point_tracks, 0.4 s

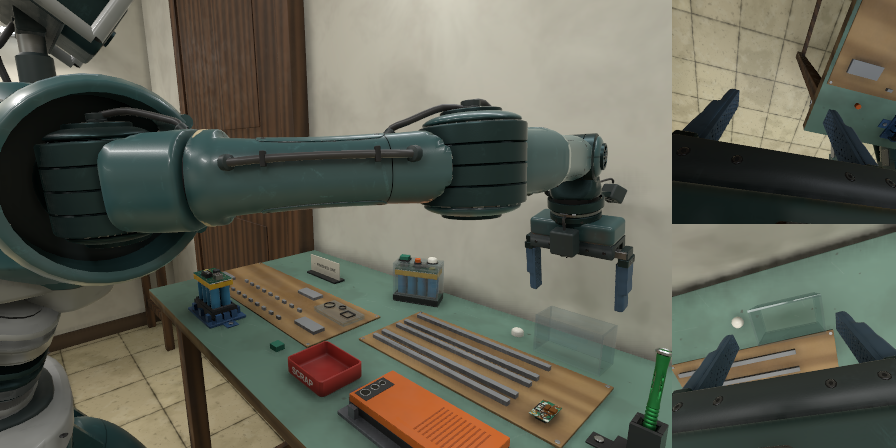R 368 102 614, 20 93 32, 61 15 -78, 110. L -420 -22 1104, 3 98 21, 64 15 -75, 96. Base. Camera 347, -3 -98 -21
0: (574.2, 216.4, 0.576)
1: (532.3, 278.3, 0.665)
2: (623.8, 301.6, 0.564)
10: (178.3, 171.3, 1.079)
11: (190.6, 217.8, 1.061)
12: (175.9, 212.3, 1.148)
base: (0.000, 0.000, 0.000)

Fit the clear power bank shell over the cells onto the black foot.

0: (573.0, 228.8, 0.580)
1: (531.7, 288.7, 0.670)
2: (622.3, 313.7, 0.568)
